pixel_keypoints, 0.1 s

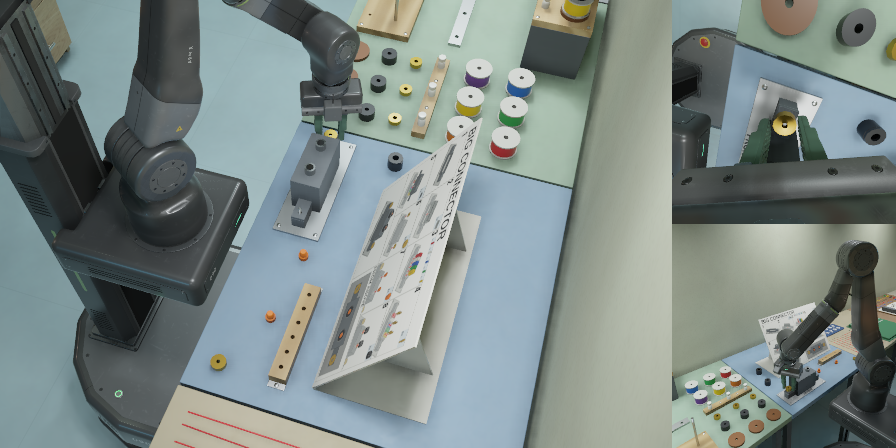R -11 -175 1476, -2 60 80, 99 -7 8, 31. Base. Camera 1188, 0 -56 -83

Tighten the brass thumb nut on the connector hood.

R494295501488365501498363500 B500500500
